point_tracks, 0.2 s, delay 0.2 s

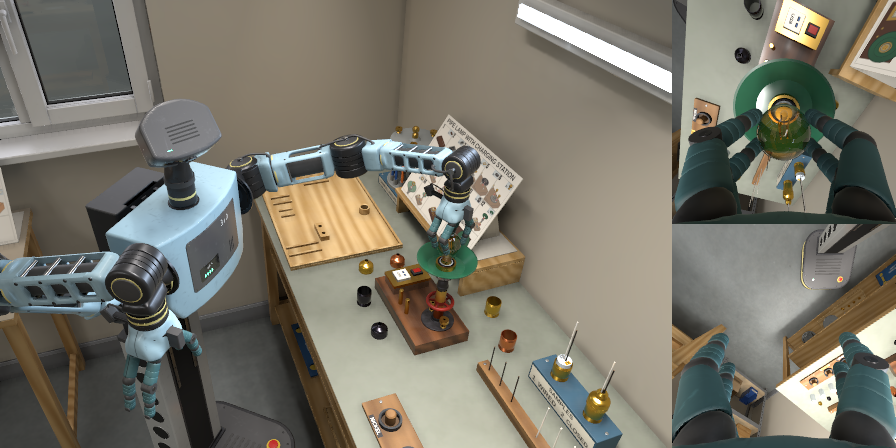R -281 248 929, 0 80 60, 37 -55 75, 112, tips 19 -66 131, 19 66 131, -19 66 131, -19 -66 131. L 279 43 1396, 0 80 60, 76 -39 52, 43, tips 19 29 131, 19 -30 131, -19 -30 131, -19 30 131. Base. Camera 1175, 0 -80 -59
0: (149.7, 322.9, 0.857)
1: (138.4, 405.7, 0.879)
2: (186.5, 345.3, 0.978)
3: (0.019, -0.066, 0.131)
4: (0.019, 0.066, 0.131)
5: (-0.019, 0.066, 0.131)
6: (-0.019, -0.066, 0.131)
10: (454.4, 200.4, 1.324)
11: (456.4, 235.5, 1.413)
12: (439.7, 245.8, 1.380)
13: (0.019, 0.029, 0.131)
14: (0.019, -0.030, 0.131)
15: (-0.019, -0.030, 0.131)
16: (-0.019, 0.030, 0.131)
base: (0.000, 0.000, 0.000)

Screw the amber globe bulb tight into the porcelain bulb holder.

0: (149.5, 322.8, 0.857)
1: (138.3, 405.6, 0.879)
2: (186.4, 345.2, 0.978)
10: (454.5, 200.3, 1.324)
11: (460.4, 243.2, 1.388)
12: (436.2, 237.8, 1.404)
13: (0.019, 0.028, 0.131)
14: (0.019, -0.028, 0.130)
15: (-0.019, -0.028, 0.131)
16: (-0.019, 0.028, 0.131)
